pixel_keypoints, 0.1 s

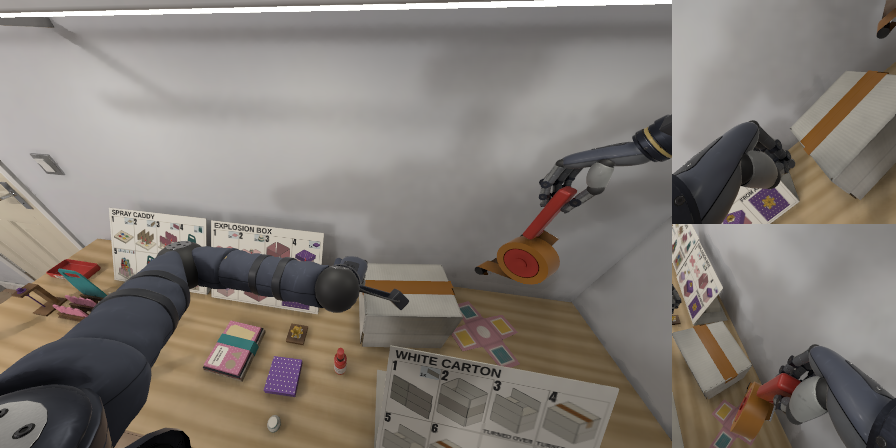R 461 -42 465, -7 84 53, -41 -51 76, 17, tips 13 33 123, 23 64 126, 2 66 126, -12 54 122, -27 57 109. L 52 163 573, 4 67 74, -27 72 -64, 0, tips 14 -49 121, 22 -47 124, 5 -50 125, -13 -51 122, -28 -53 110. Base. Camera 1568, 0 -78 -63

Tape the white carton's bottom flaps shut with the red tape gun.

R760378496726471509713465484t504532485i497479492m502486494r500500500 L521555498t506473484i497516491m500509495r500500500l500500500 B500500500
